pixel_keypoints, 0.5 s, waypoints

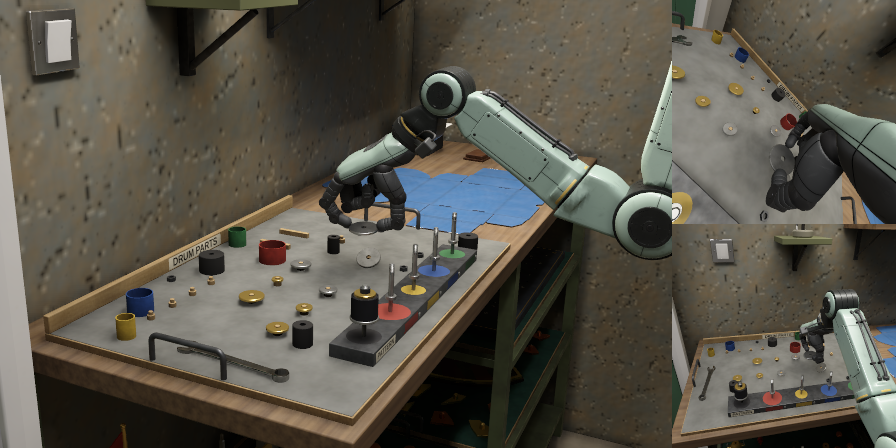R 45 8 1335, 1 92 40, -95 -11 28, 26, tips 22 25 130, 23 85 131, 8 54 76, -14 52 68. Base. Camera 514, 1 -95 -31

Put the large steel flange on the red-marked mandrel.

R544401416552519415532515413t500506498i501493498m500500500r500500500 B500500500
